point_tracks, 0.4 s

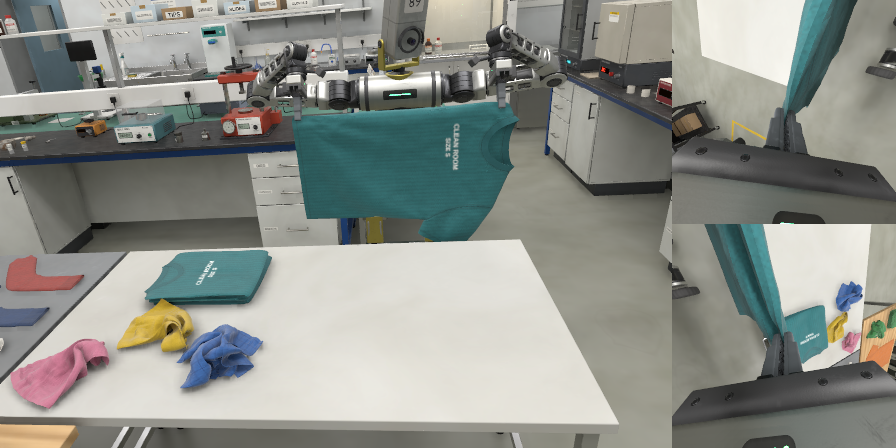R -122 -343 1566, 4 100 0, -12 0 -99, 3. L 506 -365 1490, 3 100 0, 12 0 99, 4. Base. Camera 1571, -8 -90 -42
0: (295.8, 79.2, 1.567)
1: (297.9, 117.2, 1.578)
2: (296.5, 115.6, 1.555)
10: (499.0, 64.6, 1.490)
11: (499.5, 104.6, 1.502)
12: (501.2, 102.8, 1.478)
base: (0.000, 0.000, 0.000)

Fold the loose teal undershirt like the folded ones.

0: (295.7, 80.5, 1.569)
1: (297.8, 118.3, 1.580)
2: (296.5, 117.0, 1.559)
10: (499.1, 65.5, 1.492)
11: (499.8, 105.5, 1.502)
12: (501.2, 103.9, 1.482)
